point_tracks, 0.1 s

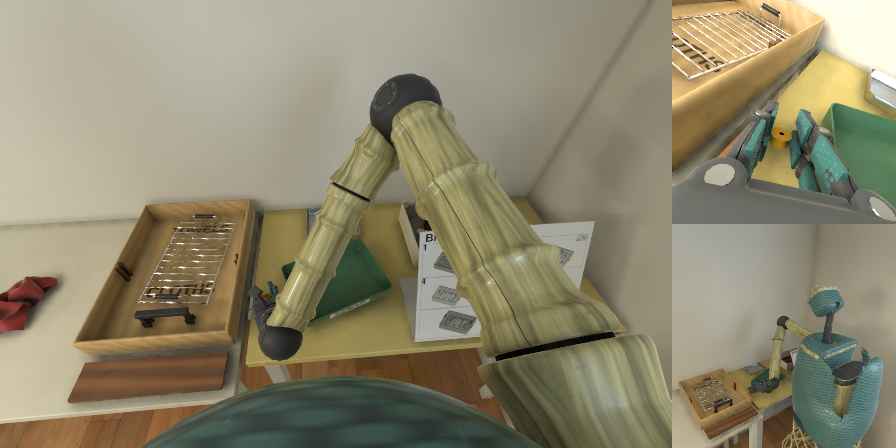R -193 193 801, -35 -16 92, 90 -31 29, 26. Base. Head -4 47. Camera 763, 0 -68 -73
0: (271.4, 312.3, 0.690)
1: (256.6, 296.4, 0.794)
2: (272.9, 290.0, 0.808)
base: (0.000, 0.000, 0.000)
head: (-0.068, 0.821)

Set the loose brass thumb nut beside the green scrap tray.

0: (274.1, 321.2, 0.697)
1: (258.4, 297.5, 0.796)
2: (272.6, 291.9, 0.807)
head: (-0.068, 0.823)
